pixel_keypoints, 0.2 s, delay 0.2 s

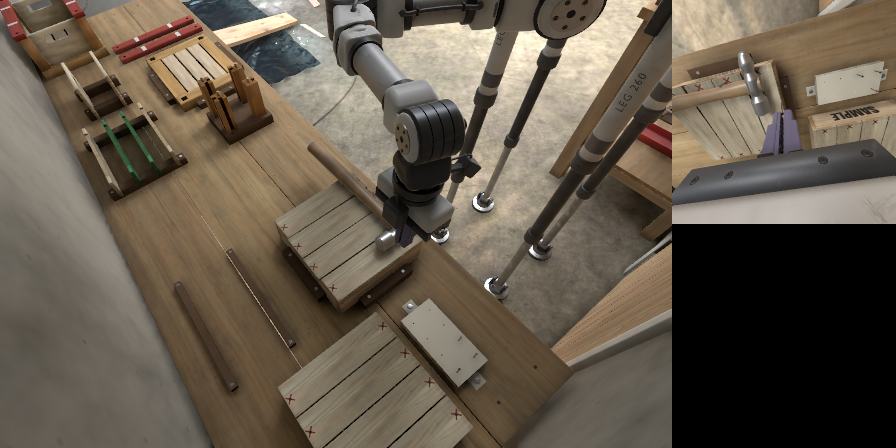R 113 22 621, 2 58 82, 60 65 -47, 2. Base. Camera 686, -7 -54 -84

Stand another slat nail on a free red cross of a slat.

R547380595540448580546457585 B500500500
